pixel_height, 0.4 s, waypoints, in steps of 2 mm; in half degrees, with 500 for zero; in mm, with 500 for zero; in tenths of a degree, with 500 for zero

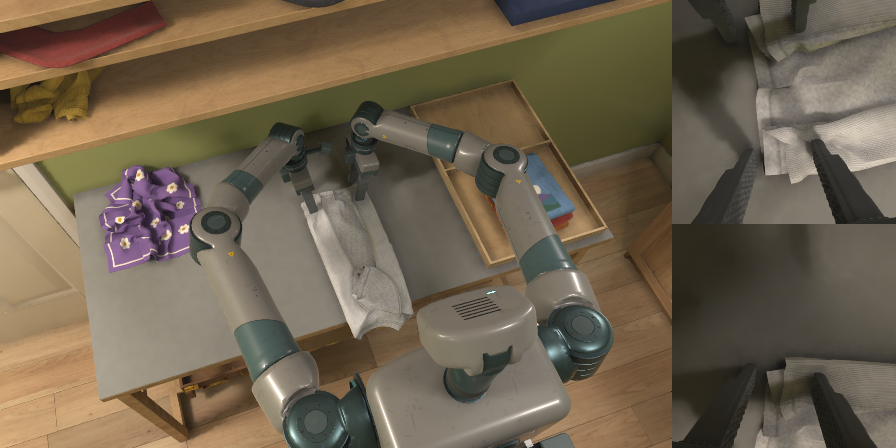R 47 1375 890, -9 99 -11, 29 -8 -95, 57. L -82 1374 850, 17 98 -4, 29 -9 -95, 57. Base. Camera 2191, -1 87 49, 100 1 0

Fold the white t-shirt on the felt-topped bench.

R356188406498499500497 L309200407498500499497 B500500500
